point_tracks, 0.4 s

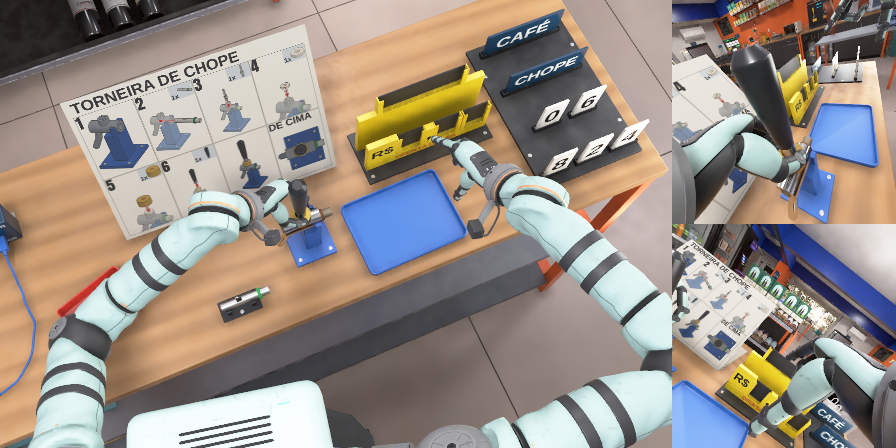R 180 -92 1228, -33 10 94, -37 -93 -3, 61, tips 13 -10 103, 13 89 104, 6 37 63. L -65 -15 1288, 44 45 78, -30 89 -34, 19, tips 28 -30 100, 18 -62 105, 3 -61 105. Base. Camera 2197, 0 -35 -94
0: (484.2, 152.7, 1.115)
1: (455.0, 189.4, 1.229)
2: (437.1, 143.0, 1.226)
3: (0.013, -0.010, 0.103)
4: (0.013, 0.089, 0.104)
5: (0.006, 0.037, 0.063)
10: (260.7, 179.6, 1.195)
11: (293.4, 224.6, 1.281)
12: (300.7, 204.4, 1.295)
13: (0.028, -0.030, 0.100)
14: (0.018, -0.062, 0.105)
15: (0.003, -0.061, 0.105)
base: (0.000, 0.000, 0.000)

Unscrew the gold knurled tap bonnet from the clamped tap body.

0: (483.9, 151.7, 1.116)
1: (454.8, 188.5, 1.230)
2: (436.9, 142.1, 1.227)
4: (0.014, 0.089, 0.104)
5: (0.006, 0.037, 0.062)
10: (265.2, 212.9, 1.187)
11: (301.2, 222.8, 1.295)
12: (293.4, 212.5, 1.301)
13: (0.015, -0.036, 0.100)
14: (0.017, -0.050, 0.102)
15: (0.003, -0.055, 0.104)
